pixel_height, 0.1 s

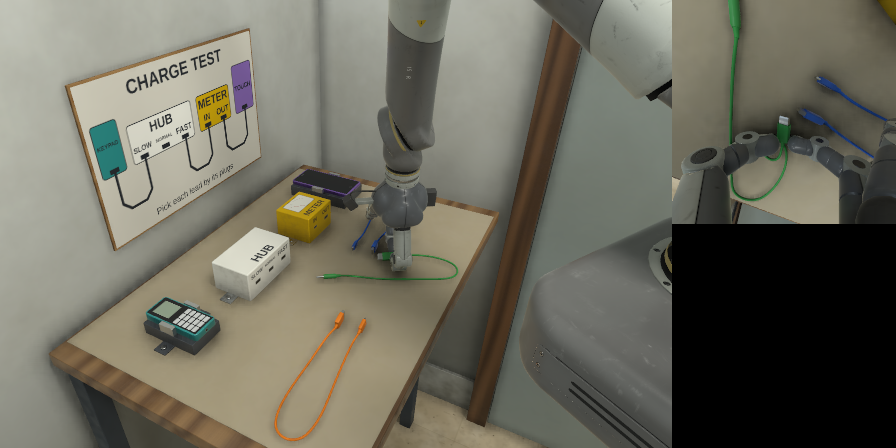R 112 586 794, -1 100 8, -8 -8 99, 9, tips 0 -18 157, 30 124 157, 0 15 160, -30 124 157. Base. Camera 591, 0 54 84, 100 0 0

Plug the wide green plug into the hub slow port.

R393256004500500500491t500503499i500497503m500494497r500496504 B500500500
